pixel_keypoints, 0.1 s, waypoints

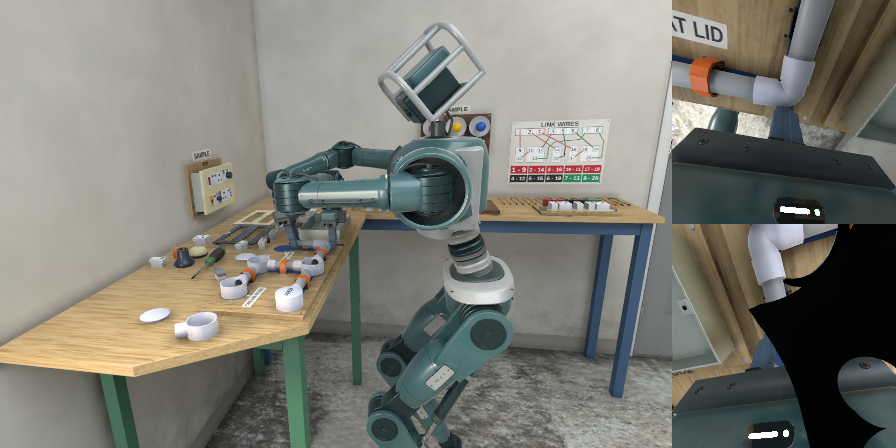R -132 59 1294, 24 95 22, -20 27 -94, 23. L -9 67 1267, 4 96 26, 20 -26 94, 0. Base. Camera 1277, -4 -96 -26

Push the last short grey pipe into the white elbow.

R452474498463525489461528506 L491475502494528506492531499 B500500500
